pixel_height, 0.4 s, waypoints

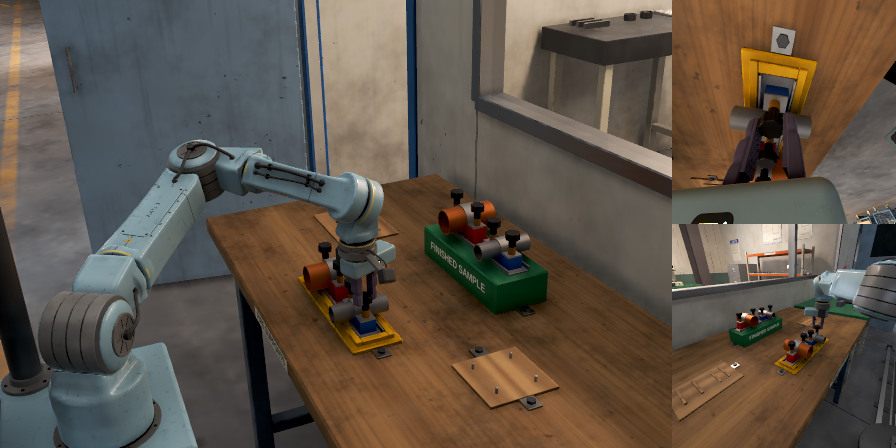R 6 686 1196, 0 100 0, -73 0 -69, 24. Base. Camera 774, -2 41 91, 100 6 0

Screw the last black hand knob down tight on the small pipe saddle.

R362299090500426500512 B500500500
